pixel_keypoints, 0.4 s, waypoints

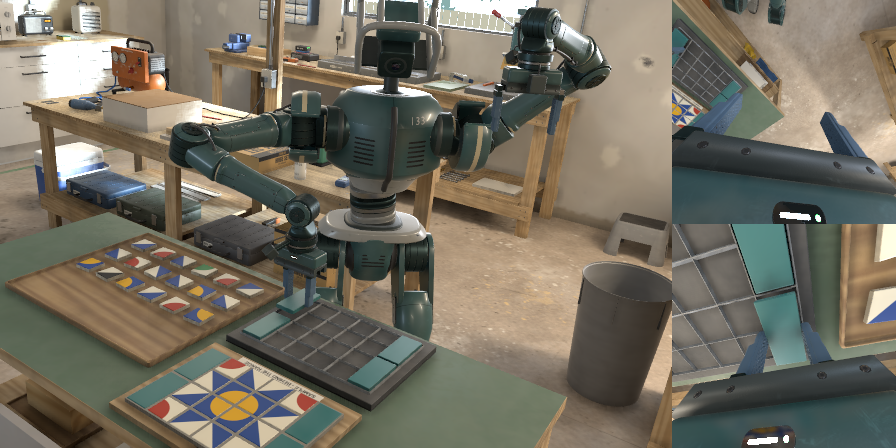R -84 164 1471, -6 93 37, -82 -26 51, 47. L 393 -204 1376, -7 93 36, 100 5 7, 110. Base. Camera 750, 7 -93 -37

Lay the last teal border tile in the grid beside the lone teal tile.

R463537502470614504452604498 L695268500
